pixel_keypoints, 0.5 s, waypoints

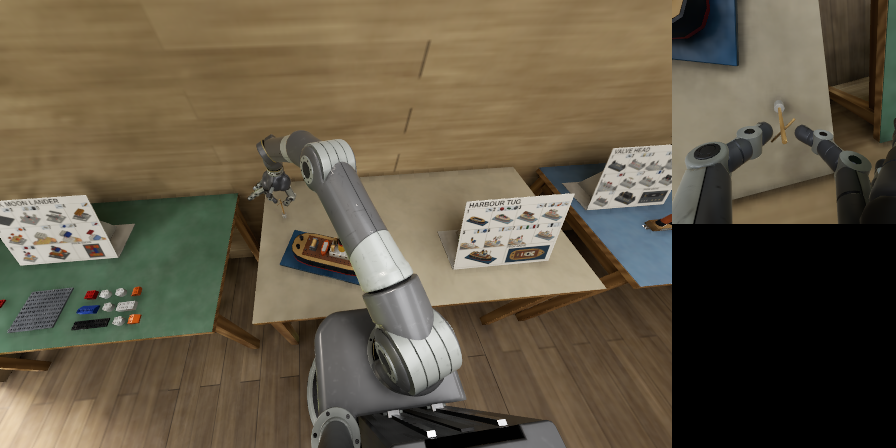R -248 -104 1055, -9 55 83, -97 -22 4, 26, tips 0 -26 176, 30 125 157, 0 24 178, -30 124 157. Base. Camera 926, 0 -57 -82

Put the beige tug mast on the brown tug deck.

R444450544452477541440473541t500500500i500500500m500500500r500500501 B500500500
